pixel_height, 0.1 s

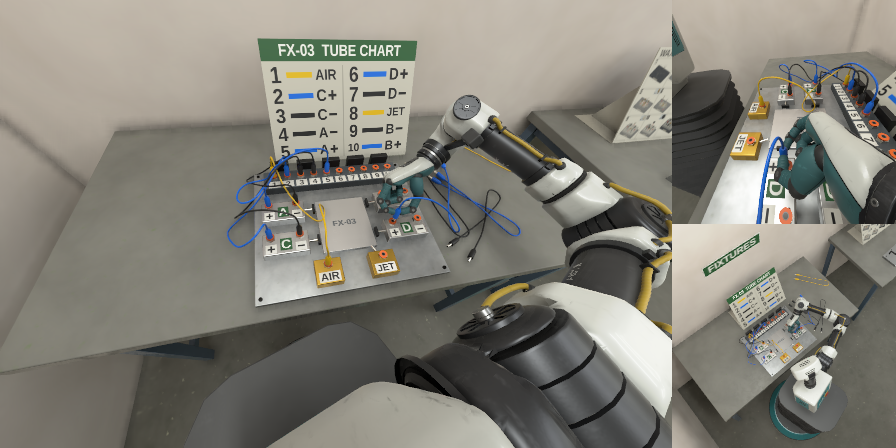R 169 413 298, -3 75 -66, -100 0 5, 2, tips 17 35 106, 19 58 108, 6 45 62, -10 43 56, -22 42 50. Base. Head -27 48. Camera 487, 6 84 55, 100 -7 0

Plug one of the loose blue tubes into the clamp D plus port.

R395214074504500500498t500507496i500493496m500500500r500499501l500500500 B500500500
